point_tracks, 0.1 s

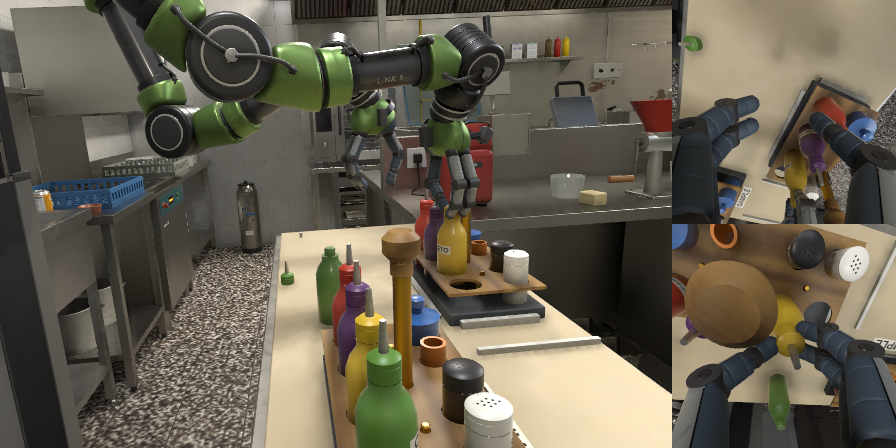R 187 -27 782, 8 99 13, 37 9 -92, 13, tips 0 -12 141, 12 19 146, -12 17 147. L 76 -87 921, 5 97 23, 92 -13 38, 47, tips 0 33 146, 12 -31 147, -12 -31 146. Base. Camera 1238, -5 -97 -23
0: (444.6, 132.7, 0.767)
1: (442.6, 206.0, 0.798)
2: (454.5, 207.1, 0.767)
3: (0.000, -0.012, 0.141)
4: (0.012, 0.019, 0.146)
5: (-0.012, 0.017, 0.147)
10: (372.2, 114.7, 0.894)
11: (389.3, 176.4, 0.934)
12: (358.7, 179.8, 0.909)
13: (0.000, 0.033, 0.146)
14: (0.012, -0.031, 0.147)
15: (-0.012, -0.031, 0.146)
base: (0.000, 0.000, 0.000)

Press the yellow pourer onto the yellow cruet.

0: (444.4, 142.7, 0.772)
1: (444.8, 215.5, 0.796)
2: (452.2, 216.4, 0.777)
3: (0.000, 0.020, 0.121)
4: (0.012, -0.014, 0.130)
5: (-0.012, -0.016, 0.129)
10: (372.1, 114.6, 0.894)
11: (389.2, 176.4, 0.934)
12: (358.7, 179.8, 0.909)
13: (0.000, 0.032, 0.145)
